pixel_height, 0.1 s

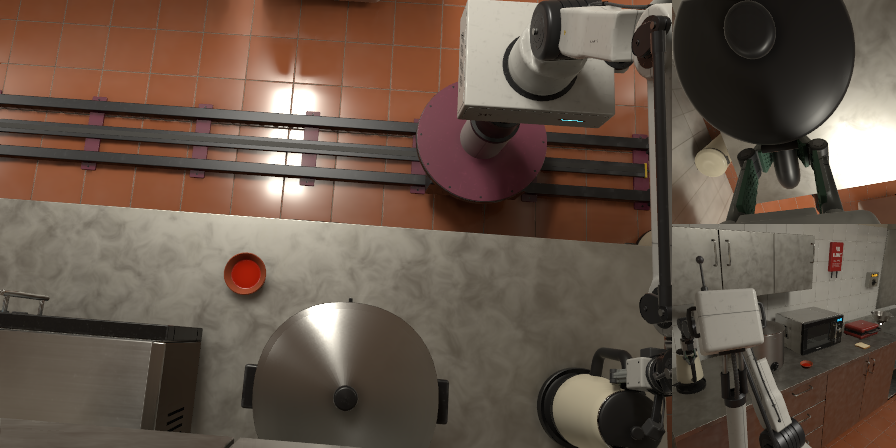R 543 1173 -76, -2 99 -11, -99 0 14, 4. Base. Camera 1378, -1 98 20, 100 1 0

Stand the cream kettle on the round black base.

R621379209497500500496 B500500500
